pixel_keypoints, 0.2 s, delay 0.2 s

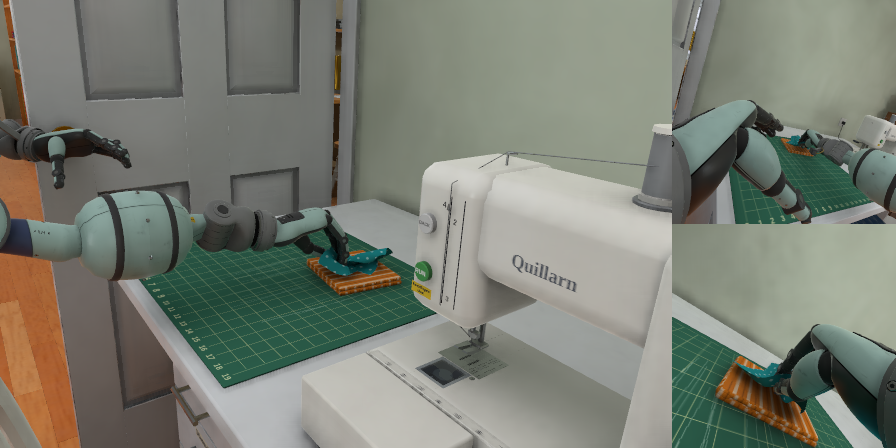R -1 54 931, 57 66 50, 72 -69 9, 0, tips 15 42 125, 22 54 126, 4 47 126, -12 47 122. L -441 -100 968, 61 64 -47, -79 48 -38, 96, tips 15 12 123, 21 -106 124, 4 -106 125, -13 -107 122. Camera 1140, 3 -94 -33

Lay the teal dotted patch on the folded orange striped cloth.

R456478500492554499502539500t506544473i497471485m501486491r500501500 L231360500224437500286395500
